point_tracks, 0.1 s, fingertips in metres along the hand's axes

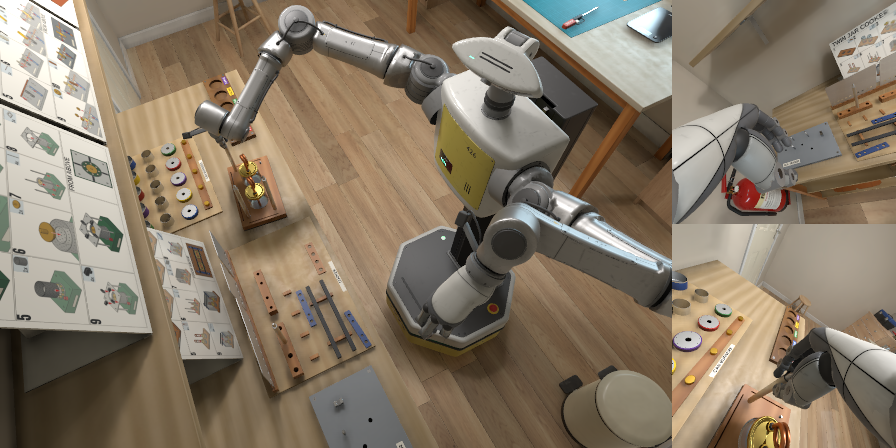R -369 -268 1405, 9 52 85, -29 -80 52, 7, tips 17 39 134, 26 62 135, 7 63 134, -11 44 65. L 197 177 820, 8 51 85, 76 -59 28, 35, tips 14 -25 134, 26 -77 136, 7 -77 135, -11 -43 71. Base. Camera 2061, -8 -51 -85
0: (209.8, 114.1, 1.303)
1: (222.7, 144.0, 1.398)
2: (221.4, 138.1, 1.412)
3 thumb: (0.017, 0.039, 0.134)
4 index: (0.026, 0.062, 0.135)
5 middle: (0.007, 0.063, 0.134)
6 ring: (-0.011, 0.044, 0.065)
10: (447.4, 291.9, 0.717)
11: (448.4, 306.3, 0.827)
12: (428.2, 325.0, 0.812)
13 thumb: (0.014, -0.025, 0.134)
14 index: (0.026, -0.077, 0.136)
15 middle: (0.007, -0.077, 0.135)
16 ring: (-0.011, -0.043, 0.071)
base: (0.000, 0.000, 0.000)

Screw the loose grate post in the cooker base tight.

0: (209.8, 113.5, 1.303)
1: (225.4, 143.6, 1.397)
2: (219.0, 137.2, 1.414)
3 thumb: (0.016, 0.033, 0.134)
4 index: (0.026, 0.068, 0.135)
5 middle: (0.007, 0.068, 0.135)
6 ring: (-0.011, 0.044, 0.071)
10: (447.5, 291.3, 0.717)
11: (448.4, 305.8, 0.827)
12: (428.4, 324.5, 0.812)
14 index: (0.026, -0.076, 0.136)
